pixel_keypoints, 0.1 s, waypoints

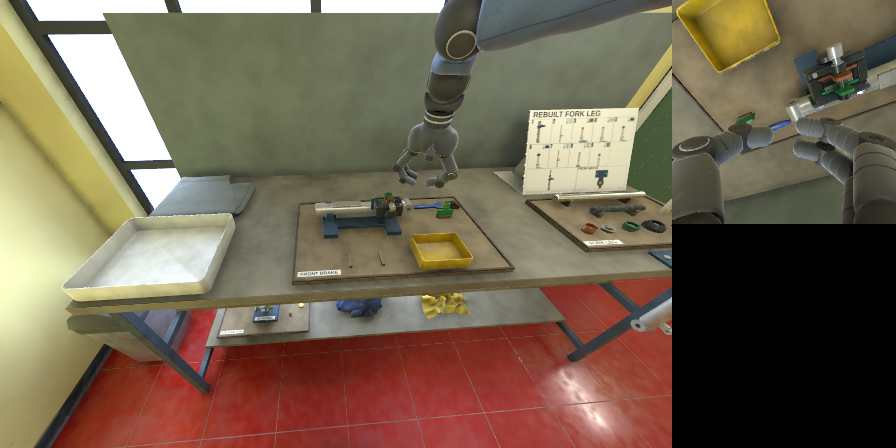R 241 -116 662, 7 63 77, -92 -26 30, 24, tips 0 -24 159, 15 23 160, -15 22 160. Base. Camera 485, 0 -77 -64

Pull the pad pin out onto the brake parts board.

R587386443584441465571442450t500500500i500500500m500499499 B500500500
